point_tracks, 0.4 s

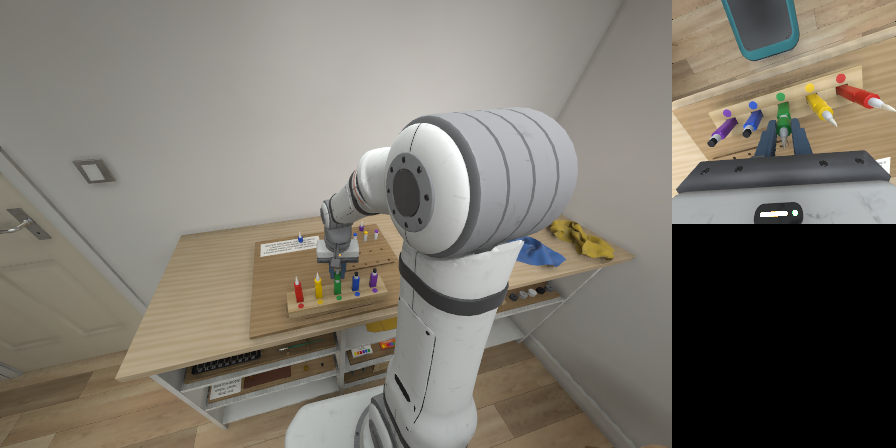R 4 149 669, 0 78 62, -100 1 -2, 20. Base. Camera 679, 0 -79 -62
0: (336.6, 243.7, 0.594)
1: (343.1, 272.8, 0.669)
2: (329.8, 273.0, 0.669)
base: (0.000, 0.000, 0.000)

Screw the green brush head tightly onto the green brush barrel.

0: (336.6, 246.1, 0.600)
1: (339.8, 274.7, 0.675)
2: (333.2, 274.7, 0.675)
